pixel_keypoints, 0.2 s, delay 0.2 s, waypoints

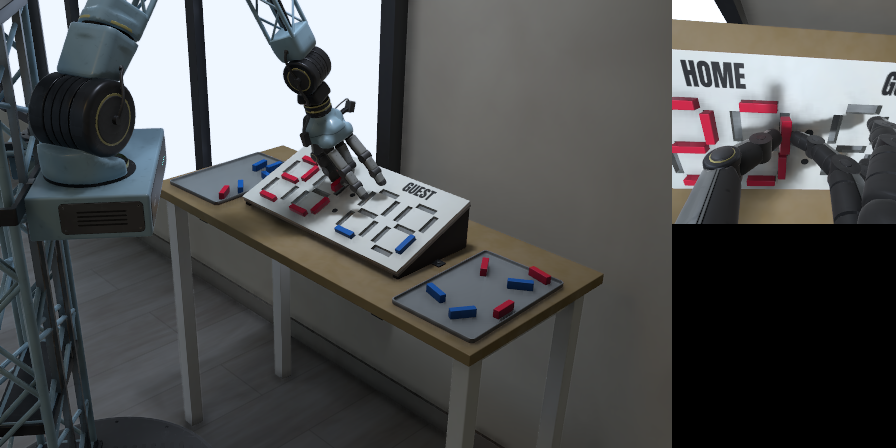R 5 -112 1898, 24 78 58, 67 30 -68, 10, tips 0 -15 176, 30 111 167, 0 18 178, -30 115 165. Base. Camera 822, 1 -90 -43

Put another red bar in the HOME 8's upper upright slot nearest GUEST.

R489365506499429502505432505t500504499i500500500m500495498r500503499 B500500501
